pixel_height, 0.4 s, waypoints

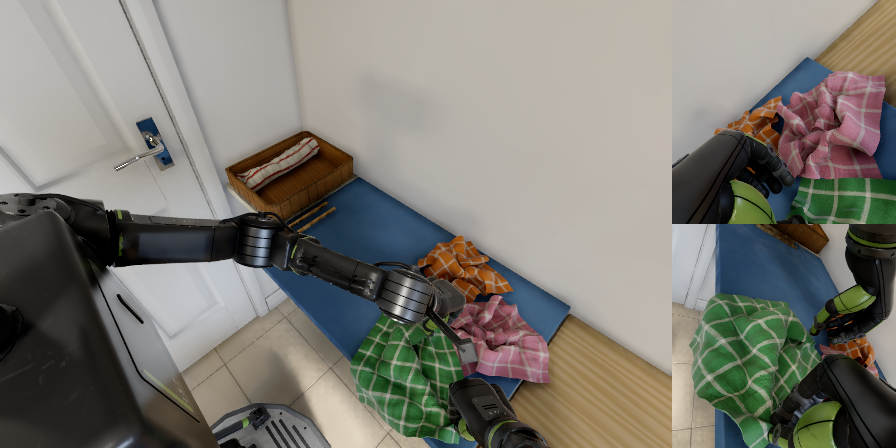R 172 628 146, 0 100 1, -13 -1 99, 0, tips 14 39 125, 19 52 126, 3 54 127, -13 47 122, -28 49 110. L 171 606 305, 0 100 1, -80 0 -60, 28, tips 15 -25 124, 21 -68 125, 4 -69 125, -12 -69 122, -28 -71 110. Base. Camera 669, -3 72 69, 100 4 0

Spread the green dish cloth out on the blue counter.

R456420040501499500501t504526490i501486495m501492496r500500500l500501500 L438333031500500499500t500501500i500500500m500500500r500499500l500499500 B500500500
